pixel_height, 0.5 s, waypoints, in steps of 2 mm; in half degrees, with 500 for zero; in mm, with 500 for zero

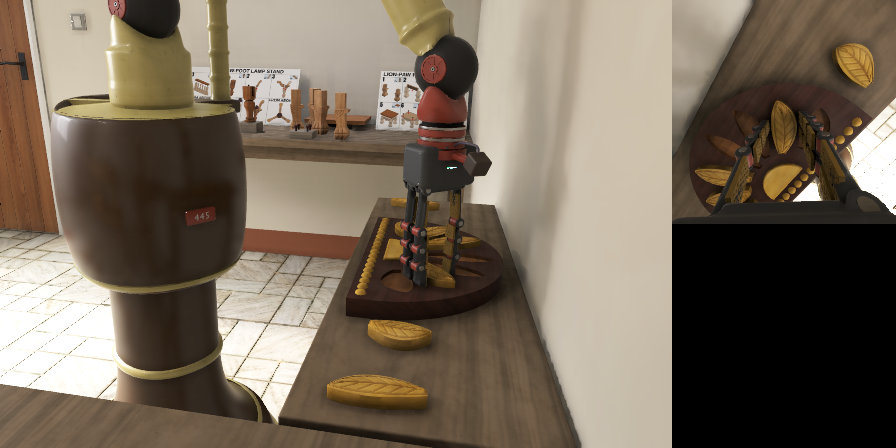R 147 294 715, 1 100 -1, -89 0 -45, 49. Camera 1103, 0 31 95, 100 -2 0

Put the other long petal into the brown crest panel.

R426251424500514500540
